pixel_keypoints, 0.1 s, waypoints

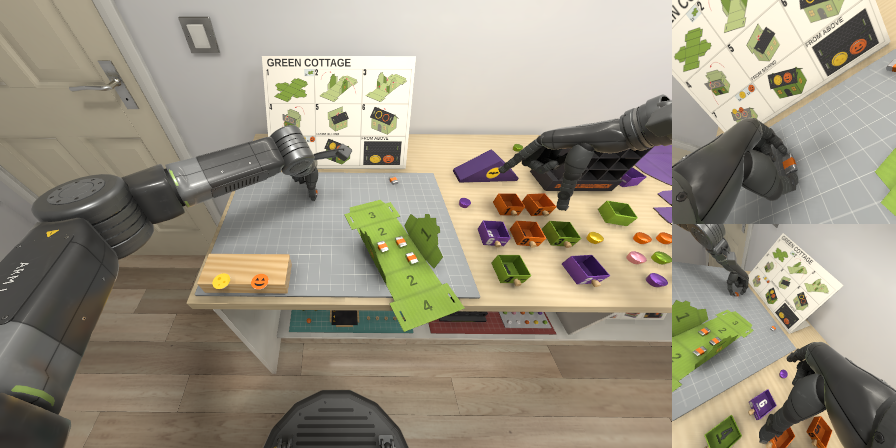R 364 -73 473, -12 70 70, -50 -66 57, 72, tips 15 -12 123, 15 106 124, 6 44 75, -10 40 66, -21 39 60. L -62 -93 700, 7 65 76, 5 76 -65, 20, tips 15 -23 124, 15 -72 125, 7 -43 74, -10 -41 66, -21 -39 59. Base. Head 0 45. Camera 493, 0 -65 -76

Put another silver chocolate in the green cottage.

R745345500716460504673421497t500500501i500500500m500499499r500500500l500500499 L470393501476455505477443497t500495500i500507500m500500500l500500500 B500501500 E505498
